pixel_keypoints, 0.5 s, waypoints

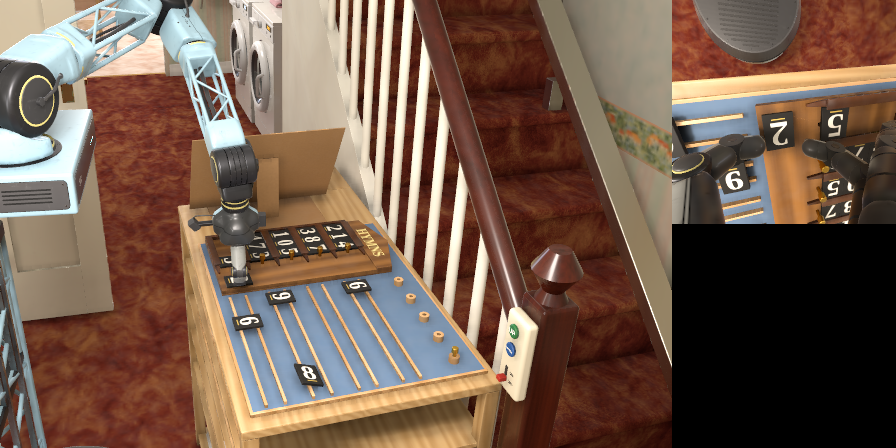R -224 102 1695, -5 80 60, -17 -60 78, 43, tips 0 -34 158, 30 123 159, 0 32 160, -30 125 157. Camera 936, 3 -89 -46

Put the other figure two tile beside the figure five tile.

R402514507405587509400564505t500500500i500502498m500500500r500500500
